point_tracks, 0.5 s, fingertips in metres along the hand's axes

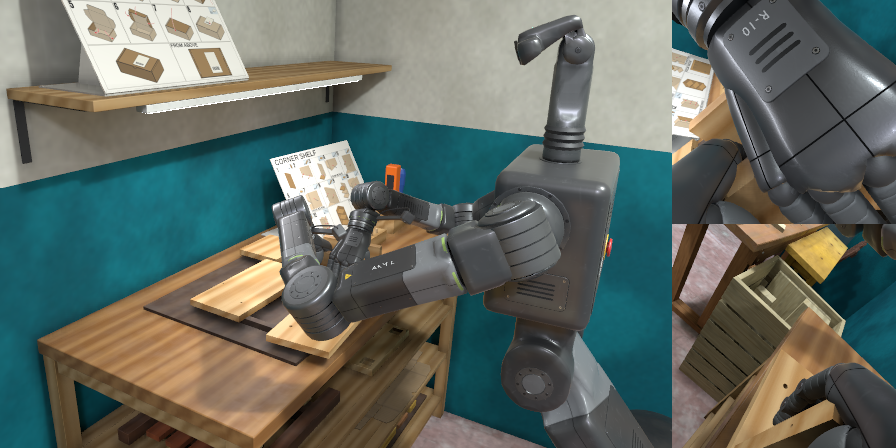R 39 152 1316, -6 94 34, -41 29 -87, 35, tips 15 21 124, 21 72 125, 4 72 125, -12 72 122, -28 74 109. L -41 134 1356, -4 94 35, -42 31 -86, 35, tips 15 -21 124, 21 -72 125, 4 -72 125, -12 -73 122, -28 -74 109. Base. Camera 689, 3 -94 -34
0: (355.8, 241.0, 1.275)
1: (356.7, 285.2, 1.340)
2: (347.4, 294.6, 1.292)
3 thumb: (0.015, 0.021, 0.124)
4 index: (0.021, 0.072, 0.125)
5 middle: (0.004, 0.072, 0.125)
6 ring: (-0.012, 0.072, 0.122)
7 little: (-0.028, 0.074, 0.109)
10: (318.9, 232.6, 1.314)
11: (312.2, 284.8, 1.333)
12: (322.7, 275.5, 1.380)
13 thumb: (0.015, -0.021, 0.124)
14 index: (0.021, -0.072, 0.125)
15 middle: (0.004, -0.072, 0.125)
16 ring: (-0.012, -0.073, 0.122)
17 little: (-0.028, -0.074, 0.109)
base: (0.000, 0.000, 0.000)

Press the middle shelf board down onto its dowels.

0: (355.7, 249.3, 1.284)
1: (357.5, 292.9, 1.348)
2: (348.2, 302.7, 1.300)
7 little: (-0.027, 0.074, 0.109)
10: (318.6, 241.9, 1.320)
11: (312.0, 293.9, 1.337)
12: (322.5, 284.6, 1.385)
15 middle: (0.004, -0.071, 0.125)
